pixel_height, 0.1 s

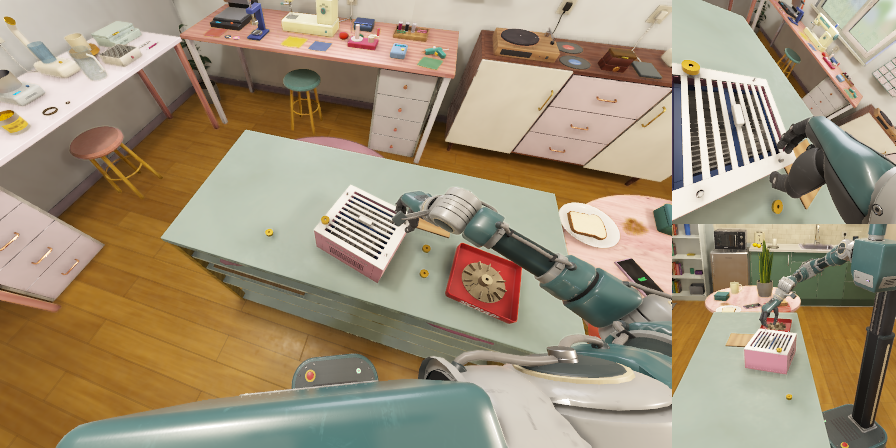R 194 580 370, -1 100 0, -20 0 98, 35, tips 15 22 124, 23 71 125, 6 72 126, -10 40 66, -21 39 60. Base. Head -5 58. Camera 739, 0 85 53, 100 0 0

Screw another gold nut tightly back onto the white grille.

R420222157501480500501t500500501i500500500m500500500r500500500l500500500 B500500500 E501499
